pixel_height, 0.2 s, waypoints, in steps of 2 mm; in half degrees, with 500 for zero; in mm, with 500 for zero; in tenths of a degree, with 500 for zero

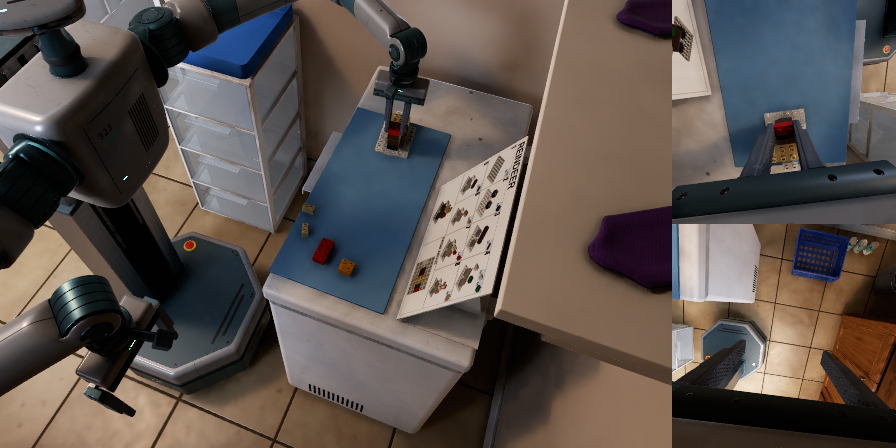R -308 844 252, 0 100 0, -34 0 -94, 128. L 174 965 946, 0 100 0, -96 0 30, 30. Base. Camera 1927, 1 84 55, 100 -1 0

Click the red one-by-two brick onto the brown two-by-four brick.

R148369541 L394127480500500500515 B500500500
